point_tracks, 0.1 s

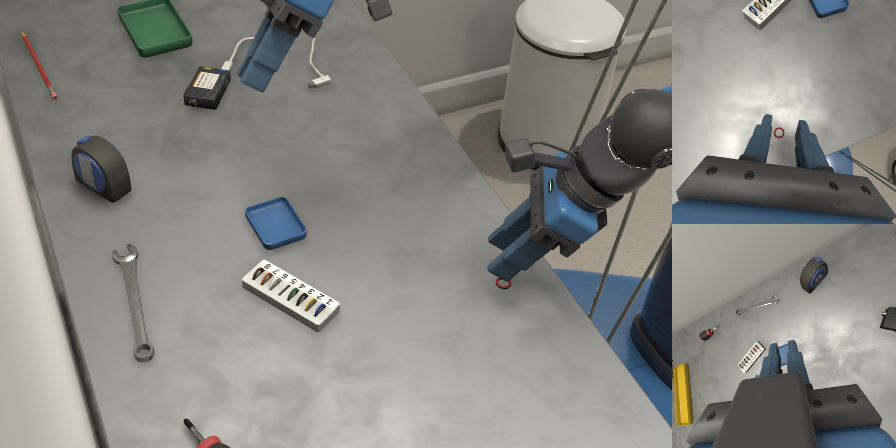R -91 -168 1134, -49 82 28, -26 -45 85, 13. L 186 32 1120, -52 56 64, 13 -70 71, 34. Camera 854, 1 -71 -70
0: (305.0, -22.7, 1.100)
1: (256.2, 77.9, 1.119)
2: (250.5, 68.3, 1.148)
10: (577.2, 189.3, 1.042)
11: (503.7, 234.8, 1.139)
12: (503.2, 270.0, 1.100)

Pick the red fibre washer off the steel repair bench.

0: (305.0, -22.8, 1.100)
1: (256.3, 77.9, 1.119)
2: (250.5, 68.3, 1.148)
10: (576.5, 190.9, 1.043)
11: (503.1, 237.1, 1.138)
12: (502.7, 270.4, 1.102)
